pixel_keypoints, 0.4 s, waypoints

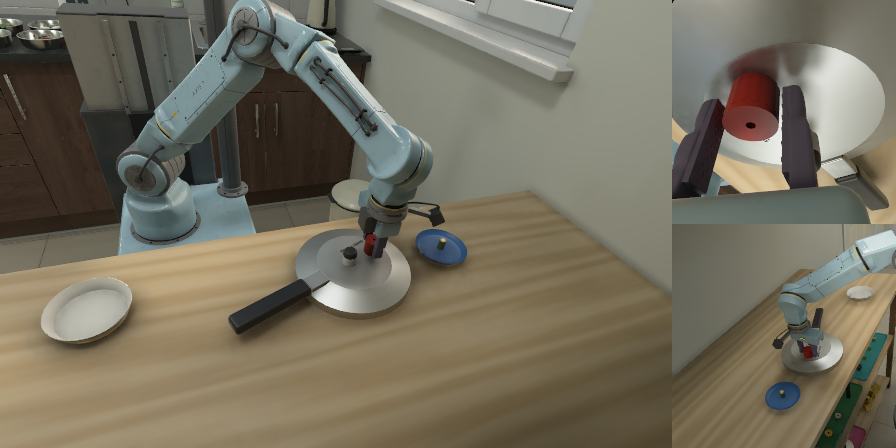R 76 48 681, -11 77 63, 28 63 -72, 41. Camera 509, 10 -77 -63

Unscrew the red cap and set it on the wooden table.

R541456503539522500522546506
